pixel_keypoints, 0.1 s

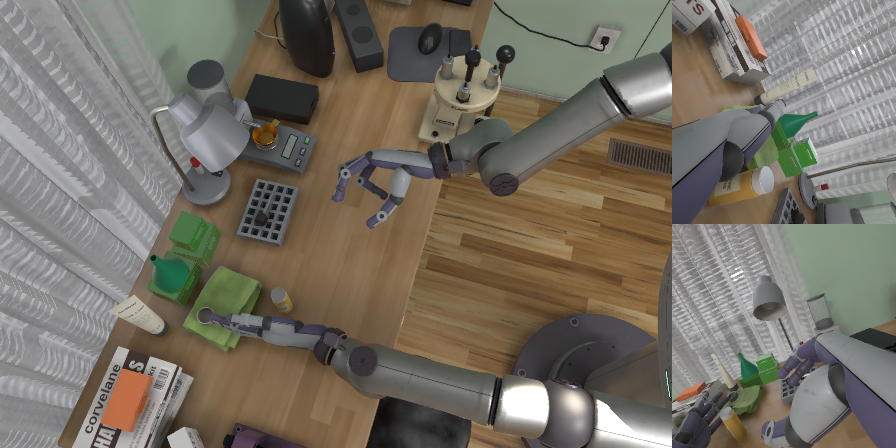R 36 -30 974, -58 78 22, -77 -62 17, 57, tips 16 15 137, 26 89 138, 5 88 138, -11 30 89. L -125 102 993, -35 -86 36, 88 -44 -19, 34, tips 61 -114 82, 33 -159 105, 5 -169 111, -22 -160 106. Camera 1025, -7 -40 -91

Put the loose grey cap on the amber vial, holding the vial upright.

R561390500538495500502452501t500500500i500500500m500500500r500500500 L451678501441575501418592500t500500500i500500501m500500500r500499498
